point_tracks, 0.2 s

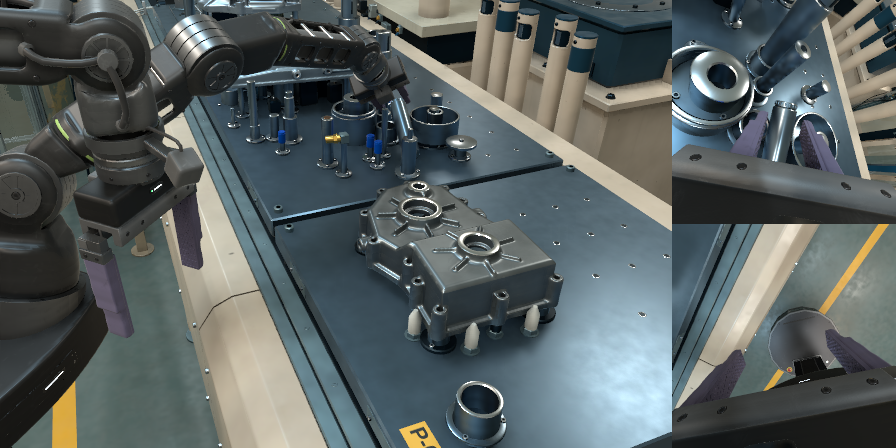R -191 69 647, 0 83 55, -41 51 -76, 110. L 130 -273 1348, 34 19 92, 90 -35 -26, 45. Camera 617, 0 -83 -55
0: (136.6, 190.4, 0.580)
1: (192.9, 254.0, 0.696)
2: (115.9, 325.4, 0.597)
10: (378.1, 79.3, 1.238)
11: (406.6, 95.1, 1.340)
12: (379.7, 106.9, 1.357)

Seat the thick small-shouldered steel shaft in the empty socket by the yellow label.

10: (381.0, 82.7, 1.255)
11: (408.8, 98.1, 1.357)
12: (382.1, 109.4, 1.374)
